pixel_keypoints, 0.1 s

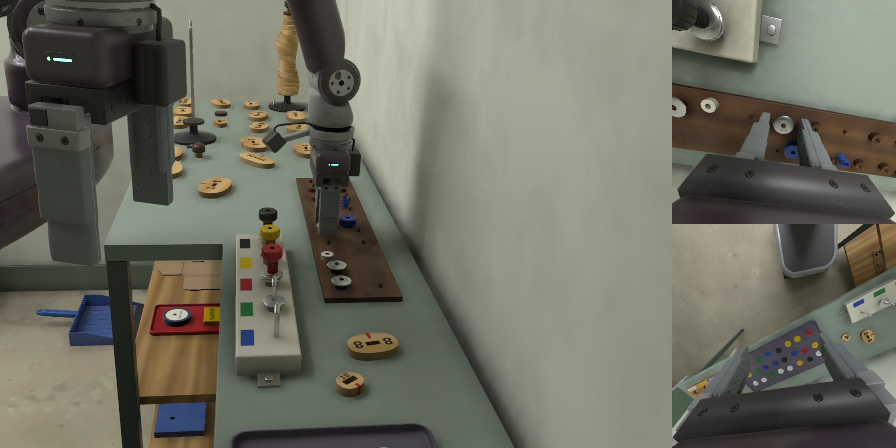R -145 -8 456, -5 92 39, 20 -37 91, 94. L -16 -6 1075, -6 92 39, -13 -39 91, 40. Base. Camera 442, 5 -92 -39

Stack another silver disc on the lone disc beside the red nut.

R269204500235533500320440500 L493384500488485494490501507 B500500500
